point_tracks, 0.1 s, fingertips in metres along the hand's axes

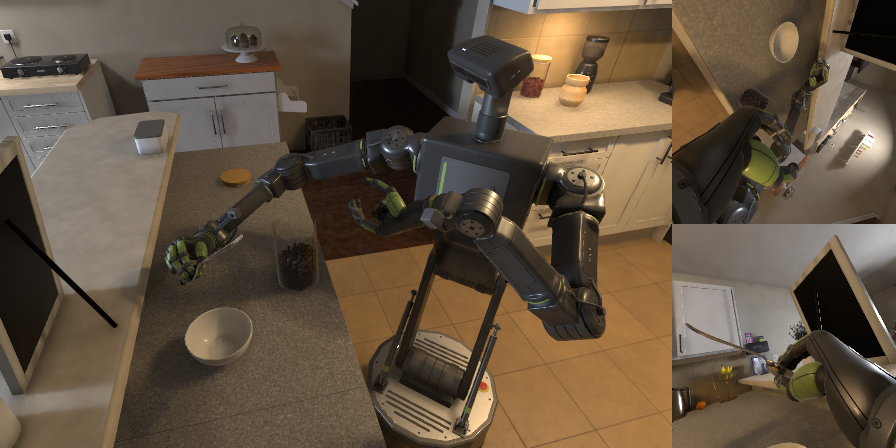R -307 106 874, 36 65 -67, -60 -38 -70, 0, tips 15 41 123, 23 55 125, 7 55 124, -10 43 56, -22 42 51. L 51 -58 784, -65 -63 44, 44 -77 -46, 35, tips 15 -22 124, 24 -72 125, 6 -72 125, -10 -40 66, -22 -39 59. Camera 1727, 0 -80 -60
0: (185.6, 234.9, 0.954)
1: (196.1, 273.7, 0.881)
2: (188.2, 270.9, 0.867)
3 thumb: (0.015, 0.041, 0.123)
4 index: (0.023, 0.055, 0.125)
5 middle: (0.007, 0.055, 0.124)
6 ring: (-0.010, 0.043, 0.056)
7 little: (-0.022, 0.042, 0.051)
10: (406.5, 232.7, 0.732)
11: (368.4, 181.3, 0.771)
12: (355.0, 204.4, 0.797)
13 thumb: (0.015, -0.022, 0.124)
14 index: (0.024, -0.072, 0.125)
15 middle: (0.006, -0.072, 0.125)
16 ring: (-0.010, -0.040, 0.066)
17 little: (-0.022, -0.039, 0.059)

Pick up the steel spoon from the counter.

0: (188.9, 233.3, 0.946)
1: (205.9, 270.2, 0.877)
2: (199.0, 267.1, 0.862)
3 thumb: (0.018, 0.062, 0.114)
4 index: (0.021, 0.044, 0.120)
5 middle: (0.005, 0.044, 0.118)
10: (390.6, 247.0, 0.751)
11: (353.2, 195.8, 0.786)
12: (342.4, 217.6, 0.817)
13 thumb: (0.015, -0.021, 0.124)
16 ring: (-0.010, -0.040, 0.067)
17 little: (-0.021, -0.039, 0.059)
